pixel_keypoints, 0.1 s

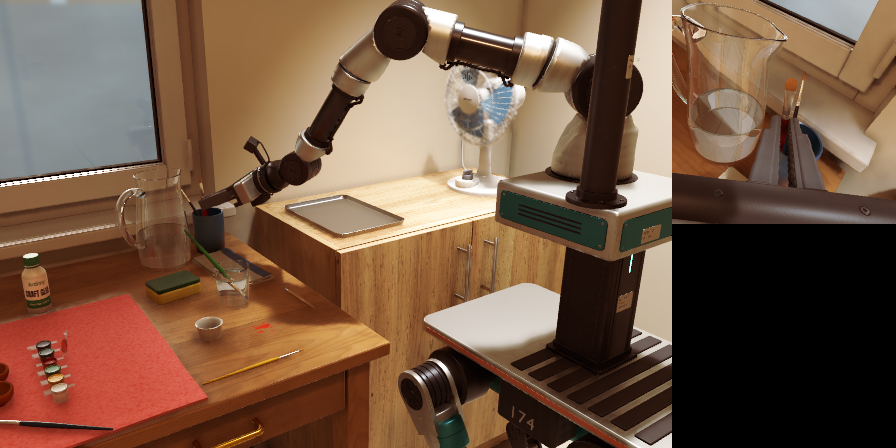R -299 -50 1433, -82 26 51, 38 -41 83, 9. Camera 1290, -1 -95 -32

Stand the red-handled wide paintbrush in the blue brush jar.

R410445500367473497376463504
